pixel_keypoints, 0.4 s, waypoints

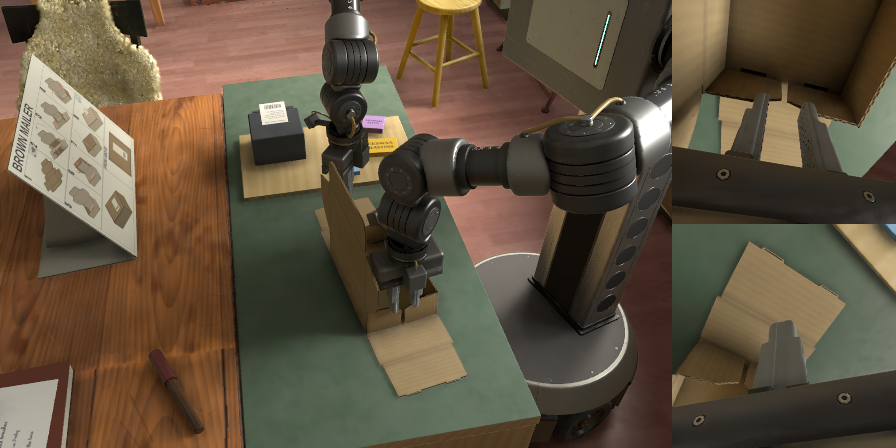R 22 -71 1294, 4 73 69, 46 -62 63, 0. L 116 133 1084, 4 73 69, 95 -24 21, 27. Base. Camera 1670, -4 -73 -69

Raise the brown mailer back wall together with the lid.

R488374529492448527491438528 L569550508581616508553628507 B500500500
